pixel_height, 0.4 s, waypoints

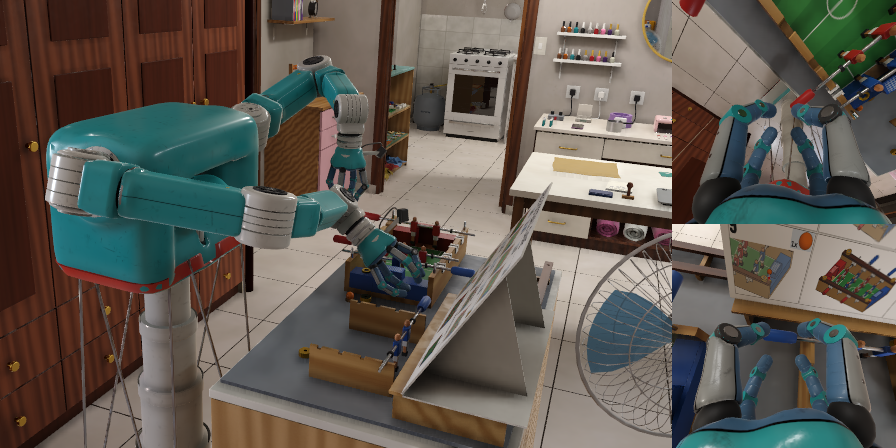R 173 562 1266, 73 62 -31, -64 45 -62, 44, tips 0 -29 123, 28 0 123, 0 29 123, -29 0 123. L 45 492 1598, -1 100 0, 93 1 -37, 27, tips 0 20 123, 20 0 123, 0 -20 123, -20 0 123. Base. Camera 675, 1 33 94, 100 -4 0

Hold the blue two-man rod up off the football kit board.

R409287099513510494499t500500500i500500500m500500500r500500500 L345196184500500500499t500500500i500500500m500500500r500500501 B500500500
